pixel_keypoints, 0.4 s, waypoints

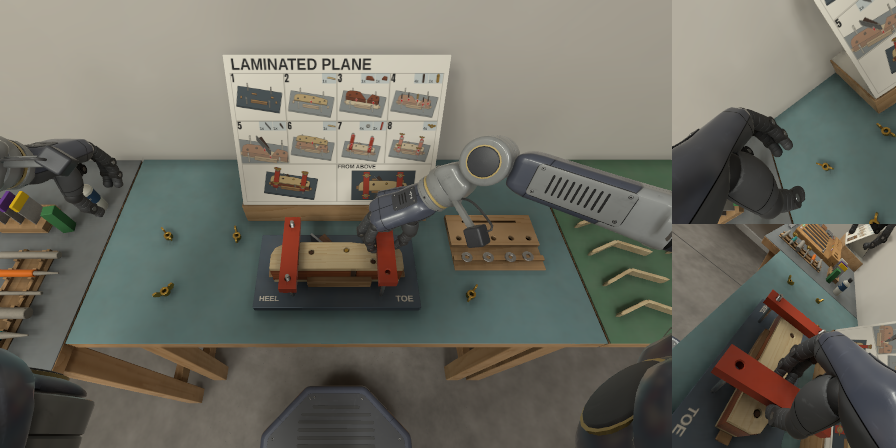R 90 37 611, -4 55 83, -100 -1 -4, 27, tips 15 24 125, 24 66 126, 6 66 125, -10 42 56, -22 42 51. L -376 -48 533, 0 54 84, -1 84 -54, 43, tips 15 -18 125, 24 -75 126, 6 -76 125, -10 -40 66, -21 -39 59. Base. Head 0 57. Camera 666, 0 -54 -84

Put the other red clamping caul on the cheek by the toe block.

R557480528555534523538534524t501516496i499491498m500492497r500500500l500500500 L215371499260480497277431502t500500500i500501500m500501500l500500499 B500500500
